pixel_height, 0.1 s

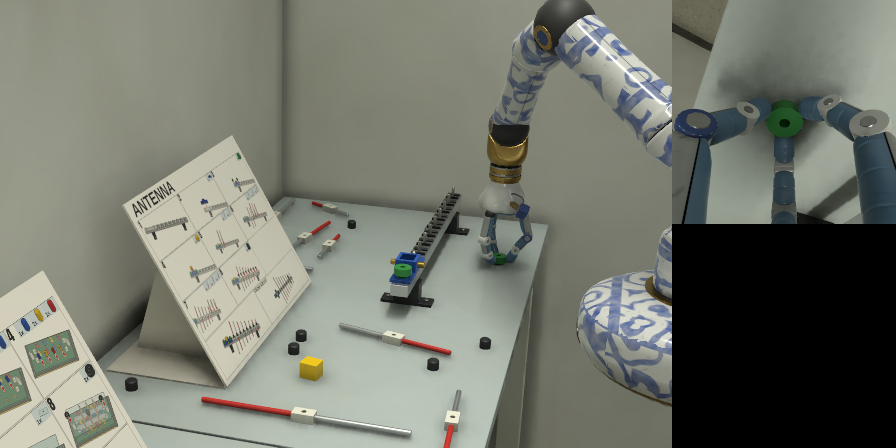R 326 693 1840, 0 100 0, -96 0 28, 28, tips 0 -20 147, 19 11 147, -20 12 147. Base. Camera 713, 1 33 94, 100 -2 0

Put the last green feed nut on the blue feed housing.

R498253021500500500484t500504500i496498500m503499500 B500500500
